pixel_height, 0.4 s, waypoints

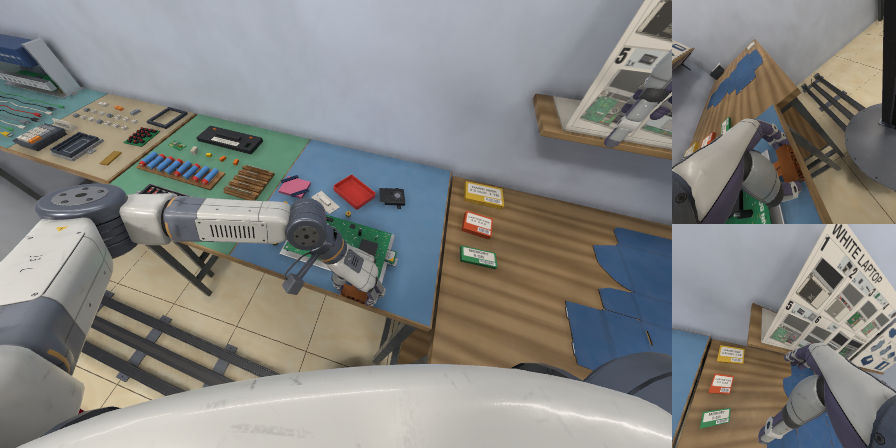R 416 196 325, 0 100 0, 73 0 69, 96, tips 15 -12 123, 21 106 124, 4 106 125, -13 107 122, -28 104 102. L 43 541 202, 1 100 0, -94 0 35, 54, tips 15 -13 124, 24 -82 126, 7 -82 125, -10 -43 56, -22 -42 51. Base. Head -5 54. Camera 563, 0 81 59, 100 0 0

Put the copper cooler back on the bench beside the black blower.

R626120366 L342325032498500501485t504460488i498522496m499521495r500500500l500500500 B500500500
